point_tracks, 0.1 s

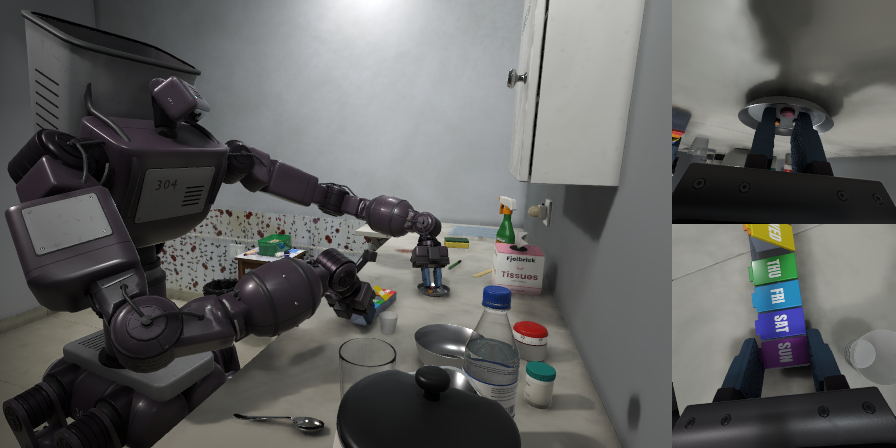R 54 204 899, 32 65 69, 87 9 -49, 46. L 274 168 1104, 1 94 -33, 100 0 5, 19. Camera 1152, 1 -98 -18
0: (342.3, 283.1, 0.816)
1: (345.7, 308.4, 0.915)
2: (371.3, 314.2, 0.883)
10: (427.6, 241.7, 1.143)
11: (438.3, 282.2, 1.105)
12: (424.6, 282.3, 1.103)

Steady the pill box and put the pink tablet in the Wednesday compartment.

0: (342.4, 282.9, 0.816)
1: (346.3, 308.4, 0.914)
2: (370.8, 313.9, 0.883)
10: (427.6, 241.7, 1.143)
11: (437.7, 282.3, 1.105)
12: (425.1, 282.3, 1.103)
